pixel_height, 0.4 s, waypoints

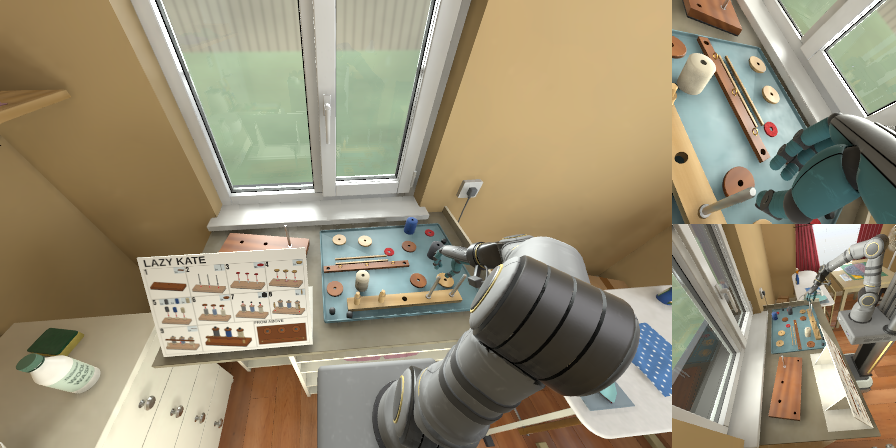R 305 538 370, 0 100 0, -46 0 89, 21, tips 13 23 105, 18 56 105, 3 57 105. Base. Camera 716, 0 69 72, 100 0 0

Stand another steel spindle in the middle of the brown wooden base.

R435282107500501500499t500500500i500501500m500500500 B500500500
